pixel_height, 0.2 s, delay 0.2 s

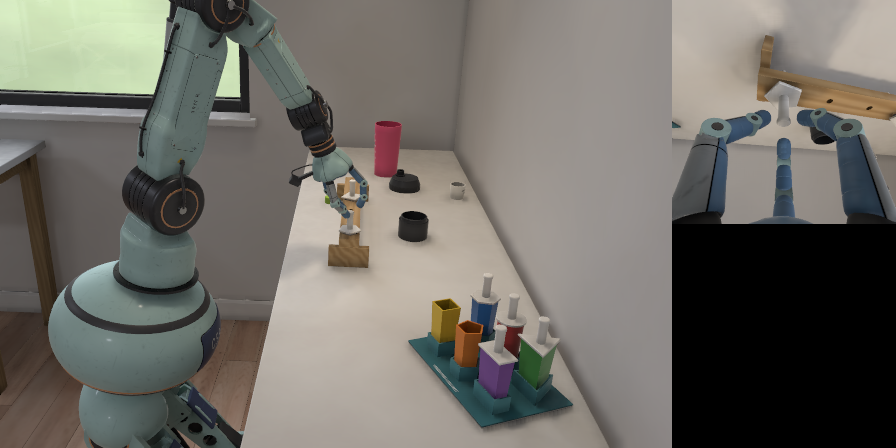R 46 534 1420, 40 91 7, 30 -20 93, 35, tips 0 -26 146, 22 13 147, -22 13 146. Base. Camera 673, 1 38 93, 100 -3 0

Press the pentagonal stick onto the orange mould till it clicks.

R347217110500500500487t500507499i492495498m508496498 B500500500
